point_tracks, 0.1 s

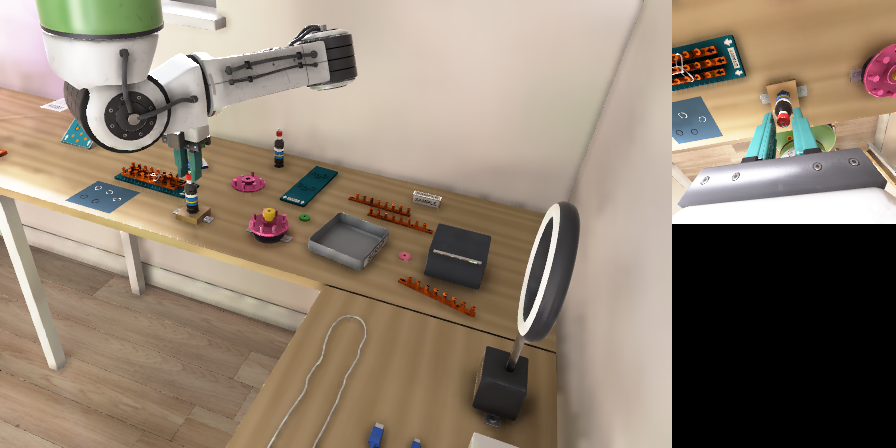R -339 -119 1165, -7 83 55, 93 26 -27, 26. Base. Camera 684, 7 -83 -55
0: (183.9, 122.7, 1.099)
1: (180.4, 169.3, 1.171)
2: (197.1, 173.8, 1.159)
base: (0.000, 0.000, 0.000)

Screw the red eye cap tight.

0: (183.9, 122.8, 1.100)
1: (178.6, 171.4, 1.162)
2: (198.8, 171.8, 1.168)
